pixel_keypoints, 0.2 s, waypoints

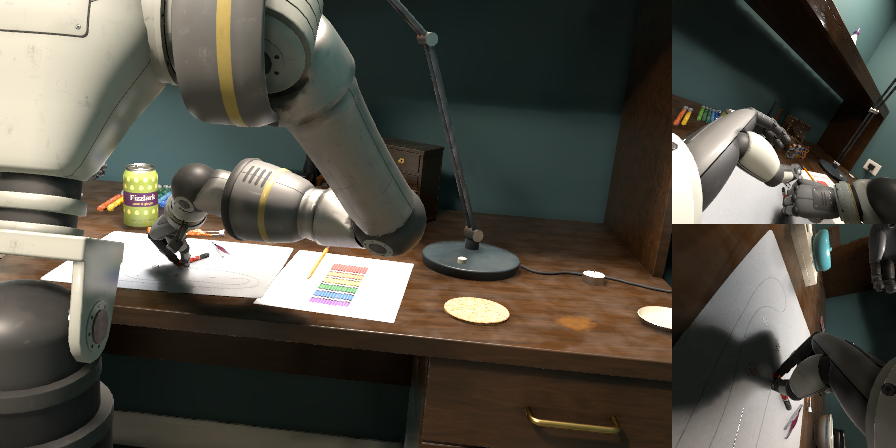R -263 62 1223, 20 70 69, -89 -17 42, 0, tips 12 30 105, 13 47 106, 5 37 56, -8 34 51, -18 34 45. L -389 -93 1165, 97 24 1, -12 51 -85, 30, tips 13 -18 104, 18 -60 106, 3 -61 105, -10 -61 102, -23 -63 92. Camera 425, 6 -96 -27

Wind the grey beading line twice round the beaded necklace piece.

R319461496349538498340534497t501511496i502487495m500500498r500500499l500500498 L188385500254422502265403498t500500500i500500500m500501500r500501500l500501500
